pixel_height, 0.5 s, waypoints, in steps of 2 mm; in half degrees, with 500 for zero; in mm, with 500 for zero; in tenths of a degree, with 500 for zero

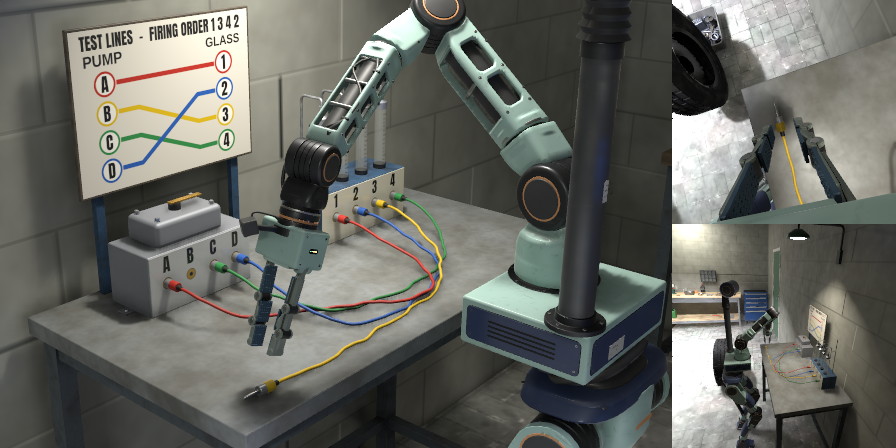R -105 679 1305, -25 94 -24, -71 -1 71, 34. Base. Camera 1627, 0 35 94, 100 0 0

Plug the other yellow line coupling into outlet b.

R268346469499497500500
